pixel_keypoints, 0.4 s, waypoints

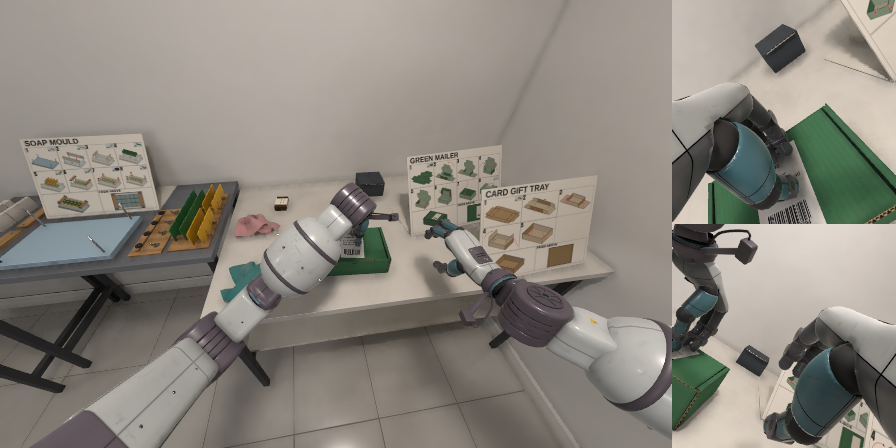R 275 71 618, -13 11 98, -16 -98 9, 61, tips 21 17 153, 30 99 154, 6 99 155. L 73 41 753, 4 73 68, -3 68 -73, 26, tips 21 -35 153, 30 -82 155, 6 -81 155. Base. Head 4 42. Camera 1408, 0 -74 -67

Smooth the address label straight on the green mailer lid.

R628537498601561498595513499t500500500i499500500m500499500 L522478506521528501520510511t500501500i501500500m500499500 B500500500
